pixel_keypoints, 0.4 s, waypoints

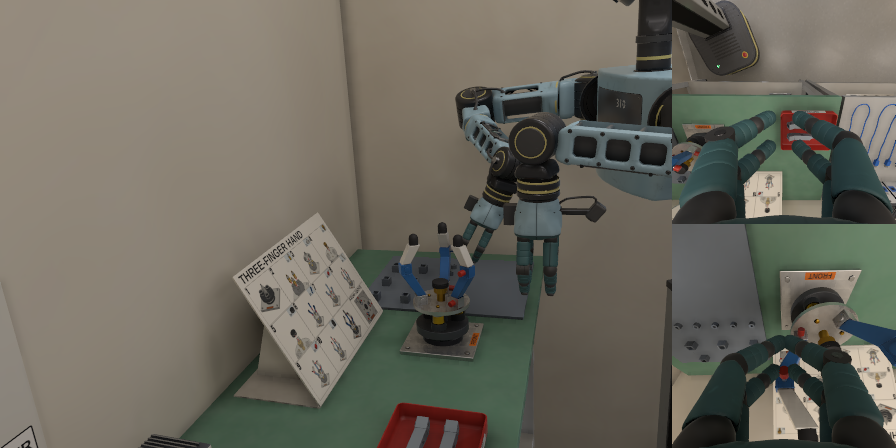R 299 64 1357, -32 86 40, -36 28 -89, 0, tips 19 -4 130, 19 6 130, -19 11 131, -19 -11 131. L 309 88 921, 10 95 29, -36 31 -88, 16, tips 19 16 131, 19 -16 131, -19 -17 131, -19 17 131. Base. Camera 674, -10 -95 -29

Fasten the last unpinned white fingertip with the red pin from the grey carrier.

R645472504625538506623543502t500511495i500483491m500480490r500519490 L700472500t500500500i500500500m500501500r500501500 B500500500
